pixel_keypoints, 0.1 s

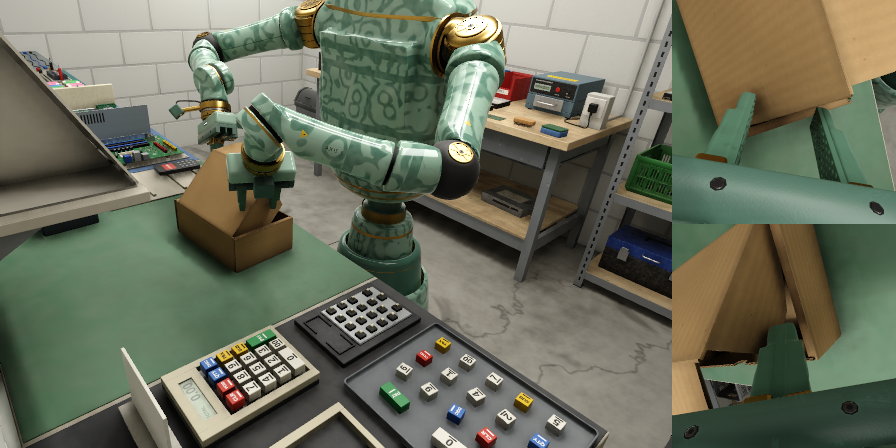R -263 -116 1024, 7 100 -7, -59 10 80, 0. L -147 -40 860, -20 52 83, 96 -8 28, 46. Base. Camera 504, 5 -88 -47

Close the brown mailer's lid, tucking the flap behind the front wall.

R383318502387394503383396503 L427411507440470505408472509 B500500500
